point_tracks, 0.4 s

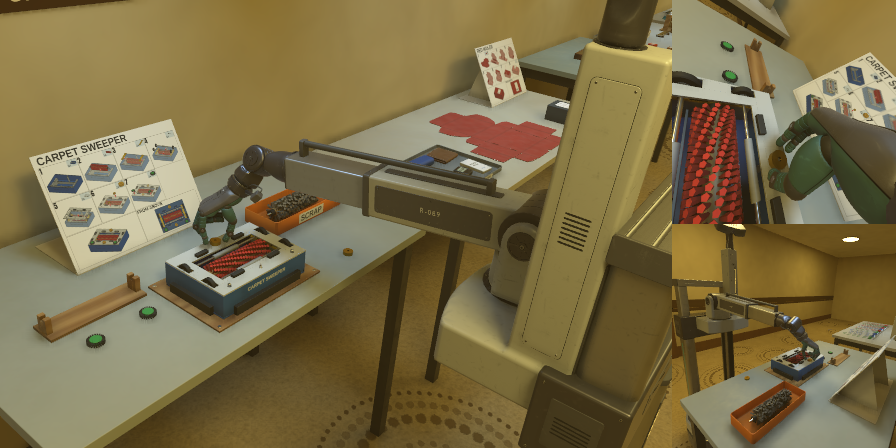R -300 34 1626, -7 87 48, -98 2 -18, 33, tips 15 23 122, 24 71 123, 6 72 122, -9 32 78, -18 32 70. Base. Camera 912, 8 -88 -48
0: (213.3, 193.5, 1.568)
1: (225.2, 236.3, 1.631)
2: (203.4, 236.9, 1.621)
3: (0.015, 0.023, 0.122)
4: (0.024, 0.071, 0.123)
5: (0.006, 0.072, 0.122)
6: (-0.009, 0.032, 0.078)
7: (-0.018, 0.032, 0.070)
base: (0.000, 0.000, 0.000)

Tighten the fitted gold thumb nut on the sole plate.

0: (213.5, 193.8, 1.571)
1: (220.4, 234.8, 1.640)
2: (208.0, 239.4, 1.616)
3: (0.015, 0.030, 0.122)
4: (0.023, 0.062, 0.122)
5: (0.006, 0.065, 0.122)
6: (-0.009, 0.032, 0.077)
7: (-0.018, 0.033, 0.070)
